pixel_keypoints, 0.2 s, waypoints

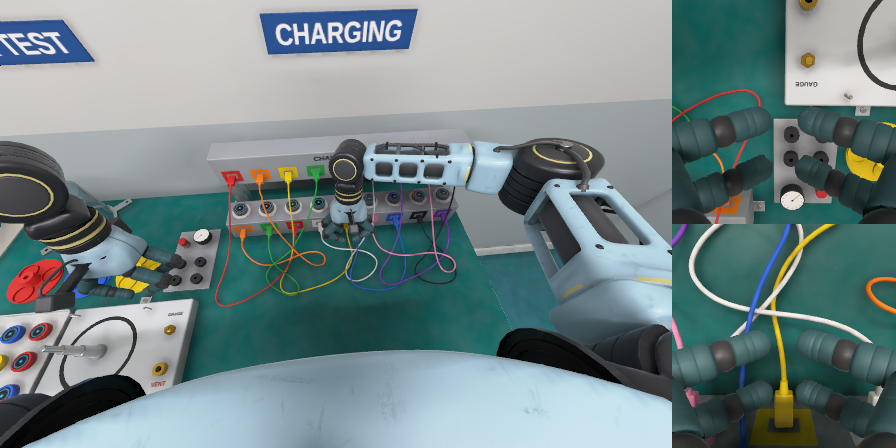R 31 39 586, 2 72 69, -99 9 -6, 14, tips 19 -15 109, 19 15 109, -19 15 109, -19 -15 109. L -322 110 387, 2 69 72, -100 8 -5, 14, tips 19 15 109, 19 -15 109, -19 -15 109, -19 15 109. Base. Head -6 57. Camera 1331, 0 -54 -84

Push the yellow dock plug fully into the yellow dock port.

R511463476519519480503520479t500500500i500501501m500500500r500500500 L259528500306595500322592499t500500500i500500500m500500500r500500500 B500500500
